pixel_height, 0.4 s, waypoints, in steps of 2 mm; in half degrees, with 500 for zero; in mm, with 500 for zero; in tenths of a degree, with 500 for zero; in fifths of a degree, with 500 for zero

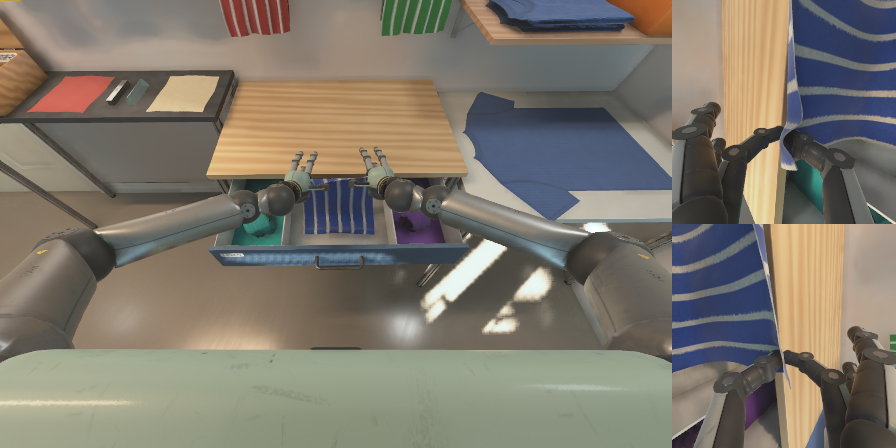R 103 592 554, -21 57 80, -1 -81 58, 0, tips 0 -8 143, 23 78 145, 0 4 143, -23 78 145. L -87 606 551, 20 57 80, 0 81 -58, 0, tips 0 7 142, 23 -78 145, 0 -6 144, -23 -78 145. Base. Head 0 57. Camera 1450, 0 84 54, 100 0 0

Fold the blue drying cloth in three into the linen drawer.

R366173417500500500500t500523486i500501500m500466475r500501499 L309177410t500478487i500499500m500535474r500499500 B501500500 E500499
